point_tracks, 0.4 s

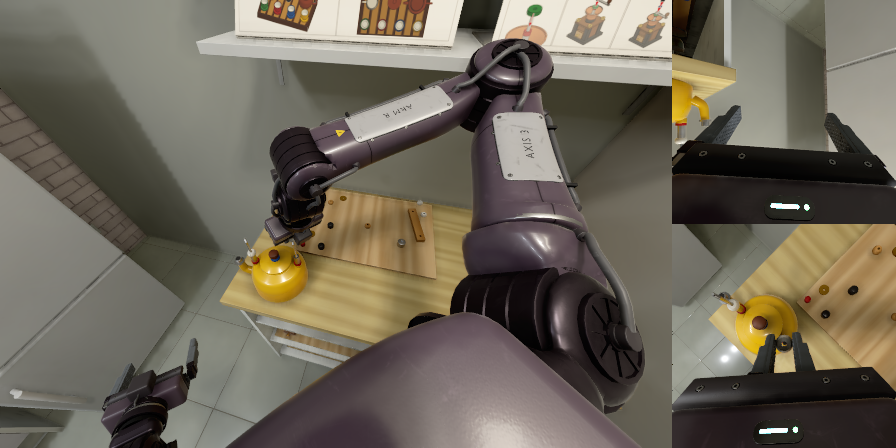R -110 28 551, -25 34 91, 81 -44 39, 21. L -381 294 493, -43 -26 87, -89 26 -36, 110. Base. Head -35 48. Camera 649, 0 -67 -74
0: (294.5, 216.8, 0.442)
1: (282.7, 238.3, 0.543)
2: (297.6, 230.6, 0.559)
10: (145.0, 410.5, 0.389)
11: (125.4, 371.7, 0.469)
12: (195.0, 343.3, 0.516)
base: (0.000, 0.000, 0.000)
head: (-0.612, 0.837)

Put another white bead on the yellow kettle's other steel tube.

0: (295.1, 219.5, 0.448)
1: (287.2, 238.2, 0.553)
2: (294.3, 234.5, 0.560)
10: (145.0, 410.7, 0.388)
11: (125.3, 371.8, 0.469)
12: (194.9, 343.4, 0.516)
head: (-0.610, 0.837)
